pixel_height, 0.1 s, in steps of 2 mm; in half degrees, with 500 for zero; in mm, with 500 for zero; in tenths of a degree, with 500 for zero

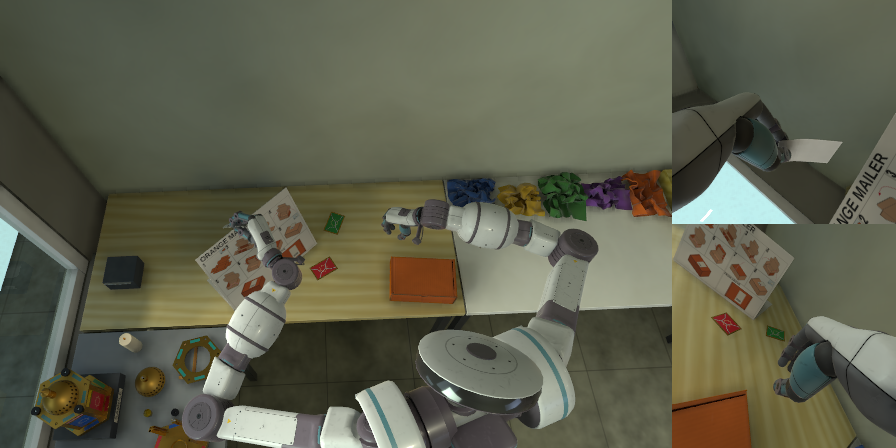R 198 1575 810, 0 100 -2, -79 1 62, 24, tips 22 36 153, 30 81 155, 6 80 155. L -332 1359 728, -78 47 41, 9 74 -67, 0, tips 20 -50 152, 28 -64 155, 6 -66 153. Base. Camera 2578, -1 88 47, 100 1 0

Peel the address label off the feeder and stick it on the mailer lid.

R395232502500500500499t500500500i500500500m500500500 L237225610500500500501t505475489i501521490m501507496 B478468501
